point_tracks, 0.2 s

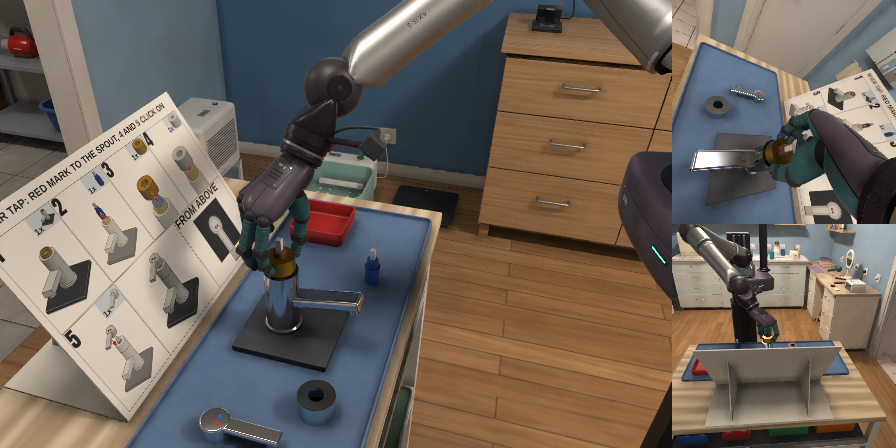R -77 45 784, -1 83 56, -73 38 -57, 37, tips 15 20 125, 24 72 126, 6 71 125, -10 40 66, -21 39 60. Base. Camera 614, 0 -83 -56
0: (273.6, 179.6, 0.716)
1: (294.5, 247.7, 0.800)
2: (261.8, 265.0, 0.768)
3: (0.015, 0.020, 0.125)
4: (0.024, 0.072, 0.126)
5: (0.006, 0.071, 0.125)
6: (-0.010, 0.040, 0.066)
7: (-0.021, 0.039, 0.060)
base: (0.000, 0.000, 0.000)

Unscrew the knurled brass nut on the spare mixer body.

0: (274.2, 179.8, 0.715)
1: (294.0, 248.2, 0.798)
2: (263.4, 265.0, 0.767)
3: (0.015, 0.022, 0.125)
4: (0.024, 0.070, 0.126)
5: (0.007, 0.071, 0.125)
6: (-0.010, 0.040, 0.065)
